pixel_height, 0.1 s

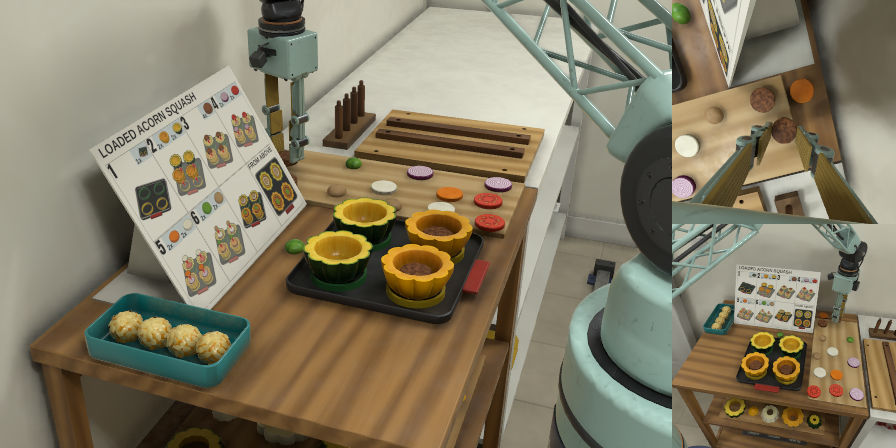R -104 646 1530, 0 100 0, -72 0 70, 48. Base. Camera 713, 0 48 88, 100 0 0

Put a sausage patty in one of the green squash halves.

R300144084500500500498 B500500500
